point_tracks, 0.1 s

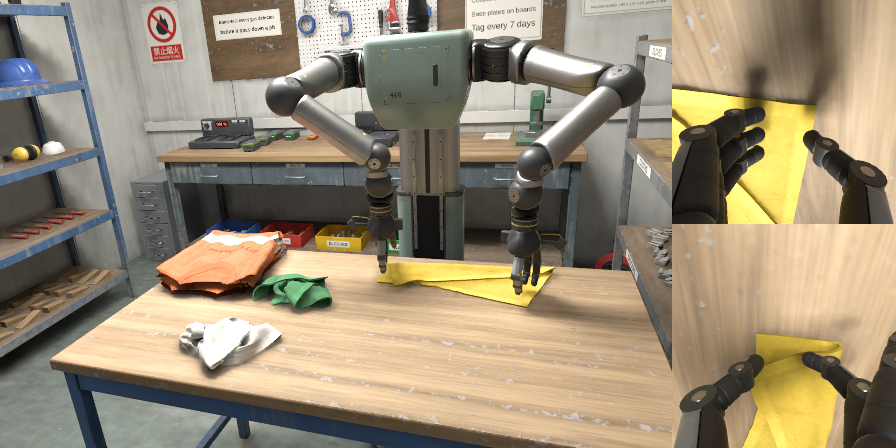R 136 109 1467, 9 93 35, 17 -36 92, 38, tips 0 -30 145, 23 100 132, 0 26 146, -23 101 131. L 463 146 1290, 8 94 34, -56 33 -76, 38, tips 0 29 145, 23 -27 146, 0 -27 147, -23 -27 147. Base. Camera 1449, -8 -94 -33
0: (380.6, 222.0, 1.424)
1: (382.1, 266.0, 1.440)
2: (383.7, 257.1, 1.494)
3: (0.000, -0.030, 0.145)
4: (0.023, 0.100, 0.132)
5: (0.000, 0.026, 0.146)
6: (-0.023, 0.101, 0.131)
10: (522.8, 237.1, 1.249)
11: (517.4, 286.7, 1.268)
12: (524.0, 277.0, 1.313)
13: (0.000, 0.029, 0.145)
14: (0.023, -0.027, 0.146)
15: (0.000, -0.027, 0.147)
16: (-0.023, -0.027, 0.147)
base: (0.000, 0.000, 0.000)

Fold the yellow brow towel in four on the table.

0: (380.8, 226.1, 1.430)
1: (382.2, 270.0, 1.445)
2: (384.1, 261.1, 1.499)
3: (0.000, -0.029, 0.145)
4: (0.023, 0.103, 0.129)
5: (0.000, 0.027, 0.146)
6: (-0.023, 0.103, 0.129)
10: (522.7, 241.8, 1.253)
11: (517.4, 291.1, 1.272)
12: (524.0, 281.4, 1.316)
